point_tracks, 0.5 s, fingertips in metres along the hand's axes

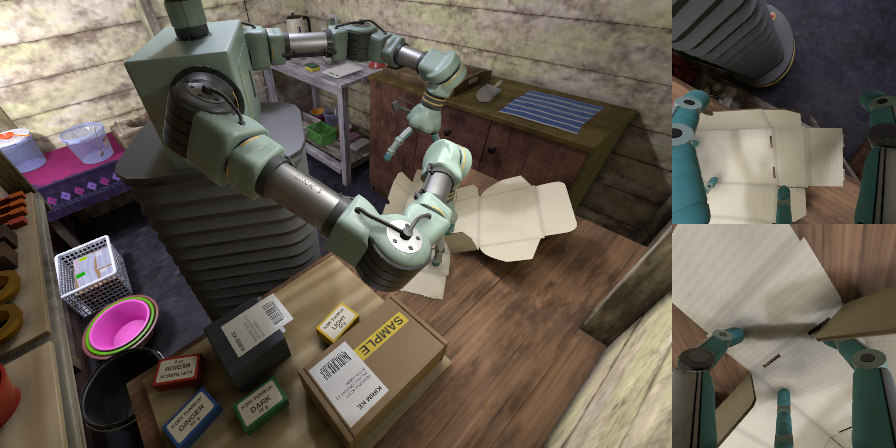R 239 47 799, 7 72 69, -2 -69 73, 101, tips 0 -59 149, 48 30 150, -53 30 151. L 215 -205 934, -24 73 64, -10 -68 73, 142, tips 0 93 140, 80 -46 140, -79 -46 140. Base. Camera 1435, -6 -73 -68
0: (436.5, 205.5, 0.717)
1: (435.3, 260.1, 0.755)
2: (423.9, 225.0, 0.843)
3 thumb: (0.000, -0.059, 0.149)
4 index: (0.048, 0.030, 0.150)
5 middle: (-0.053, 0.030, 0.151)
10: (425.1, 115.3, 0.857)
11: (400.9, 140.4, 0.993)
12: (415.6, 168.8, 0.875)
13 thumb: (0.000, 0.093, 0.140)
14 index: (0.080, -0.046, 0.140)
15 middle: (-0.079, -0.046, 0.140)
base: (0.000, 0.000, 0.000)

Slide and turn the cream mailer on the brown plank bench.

0: (437.1, 209.0, 0.717)
1: (437.6, 266.1, 0.749)
2: (423.3, 226.2, 0.849)
3 thumb: (0.000, -0.071, 0.148)
4 index: (0.058, 0.034, 0.149)
5 middle: (-0.058, 0.034, 0.149)
10: (426.2, 115.9, 0.860)
11: (402.1, 140.7, 0.997)
12: (416.2, 169.1, 0.878)
15 middle: (-0.080, -0.046, 0.140)
base: (0.000, 0.000, 0.001)
